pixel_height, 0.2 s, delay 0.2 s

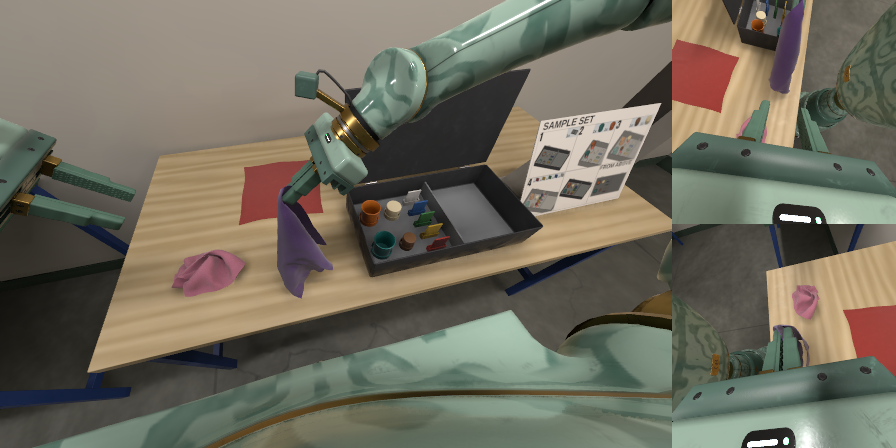R -72 267 245, -72 66 -21, -28 0 96, 2. L -293 232 191, 64 75 14, 21 0 -98, 40. Base. Head -14 55. Camera 605, 0 82 57, 100 0 0

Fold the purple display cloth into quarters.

R287179367509503472498 L117224337504500483500 B500500500
